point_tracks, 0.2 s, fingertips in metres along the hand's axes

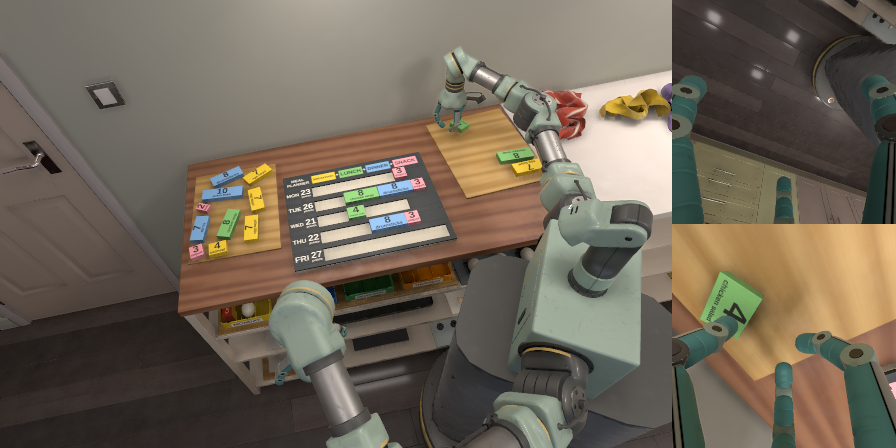R 399 -351 1464, 10 61 78, -73 58 -36, 49, tips 0 -55 146, 18 11 146, -19 10 147. L -21 268 750, 10 61 79, 40 -75 53, 142, tips 0 82 147, 71 -41 147, -71 -41 147. Base. Camera 1041, -10 -61 -79
0: (452.3, 94.5, 1.370)
1: (454.3, 118.8, 1.477)
2: (442.1, 128.5, 1.452)
3 thumb: (0.000, -0.055, 0.146)
4 index: (0.018, 0.011, 0.146)
5 middle: (-0.019, 0.010, 0.147)
10: (314.0, 346.6, 0.655)
11: (341.0, 331.4, 0.793)
12: (303.8, 416.0, 0.707)
13 thumb: (0.000, 0.082, 0.147)
14 index: (0.071, -0.041, 0.147)
15 middle: (-0.071, -0.041, 0.147)
base: (0.000, 0.000, 0.000)

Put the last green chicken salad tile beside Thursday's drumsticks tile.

0: (458.7, 91.3, 1.387)
1: (460.9, 115.7, 1.492)
2: (447.6, 124.5, 1.471)
3 thumb: (0.000, -0.055, 0.147)
4 index: (0.019, 0.011, 0.146)
5 middle: (-0.018, 0.010, 0.147)
10: (313.9, 346.8, 0.655)
11: (340.9, 331.5, 0.793)
12: (303.7, 416.1, 0.707)
